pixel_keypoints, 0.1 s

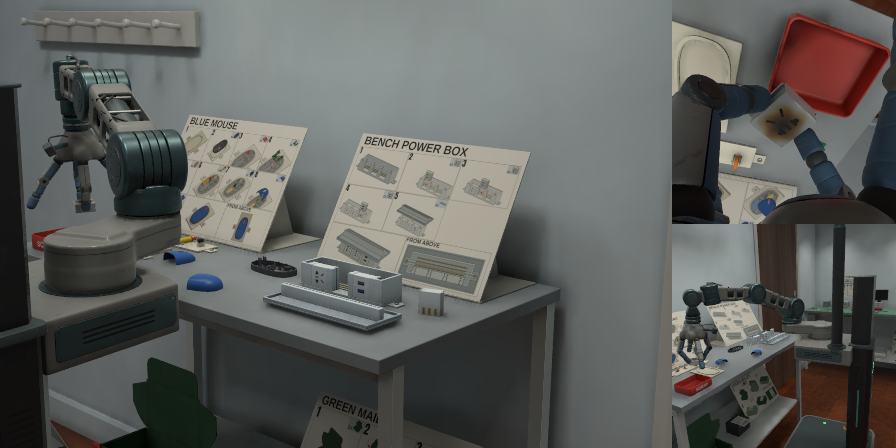R -554 -52 2179, 1 96 29, -36 -26 90, 36, tips 0 -28 157, 110 0 149, 0 27 157, -113 0 147. Base. Camera 523, 0 -98 -21

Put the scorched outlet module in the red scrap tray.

R231384509235467508234462503t500503499i501500499m500495498r500500500 B500500500
